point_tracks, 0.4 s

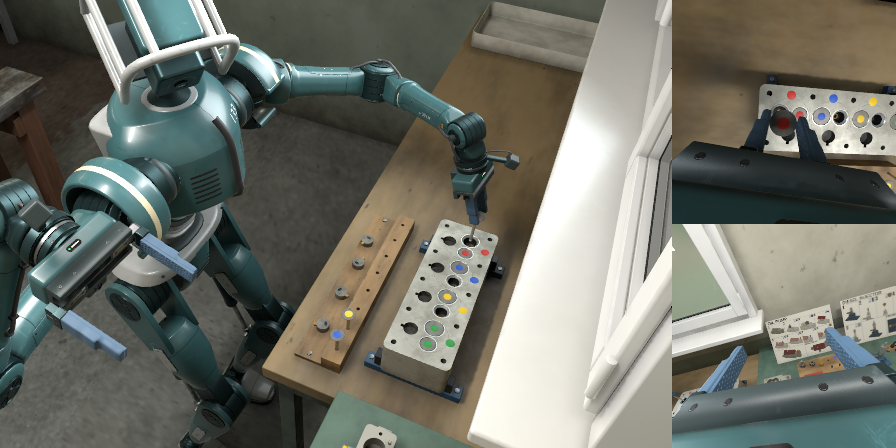R -203 93 679, 85 52 -10, -47 64 -61, 110. L 315 -24 1358, 24 79 56, -54 59 -60, 36. Base. Camera 1142, 2 -70 -71
0: (65.1, 249.6, 0.692)
1: (187.9, 266.9, 0.719)
2: (111.1, 351.7, 0.639)
10: (471.0, 166.5, 1.290)
11: (472.2, 219.5, 1.341)
12: (482.2, 204.9, 1.375)
base: (0.000, 0.000, 0.000)

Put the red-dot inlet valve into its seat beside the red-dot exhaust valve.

10: (469.6, 172.4, 1.305)
11: (471.5, 224.0, 1.356)
12: (480.3, 211.1, 1.387)
